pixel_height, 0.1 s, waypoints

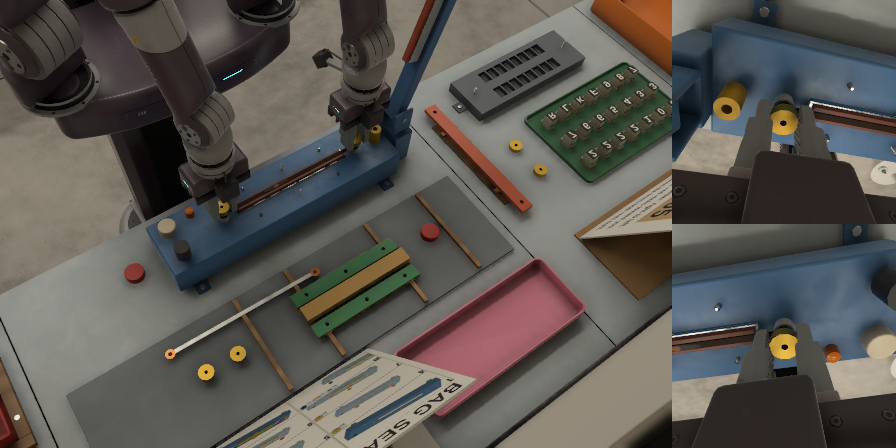R -148 882 554, -1 100 0, -80 0 -59, 23. L 74 882 707, -1 100 1, -81 -1 -59, 23. Base. Camera 973, 4 86 51, 100 -5 0

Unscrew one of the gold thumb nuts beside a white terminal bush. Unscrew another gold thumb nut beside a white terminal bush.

R220206091500390500477 L354137091501390499477 B500500500
